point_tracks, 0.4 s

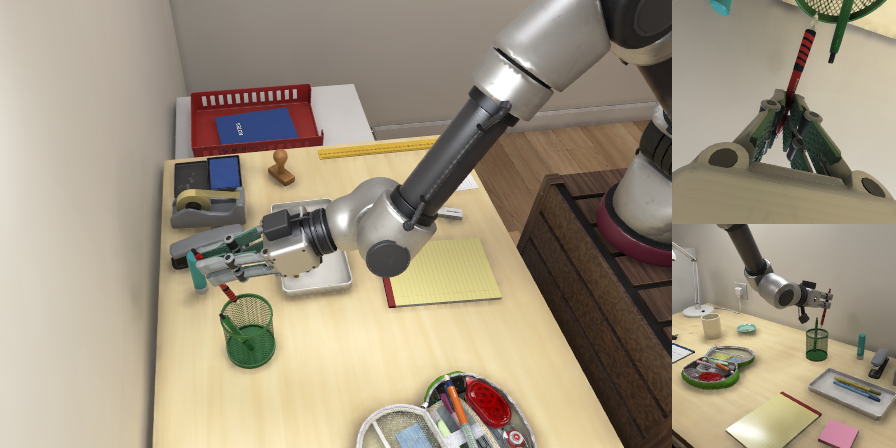R -171 58 797, -94 29 16, 11 72 -68, 9. Camera 833, 3 -69 -72
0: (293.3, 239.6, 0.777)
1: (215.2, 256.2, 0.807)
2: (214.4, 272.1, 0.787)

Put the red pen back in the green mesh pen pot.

0: (300.1, 254.1, 0.798)
1: (223.6, 272.0, 0.825)
2: (223.2, 282.8, 0.811)
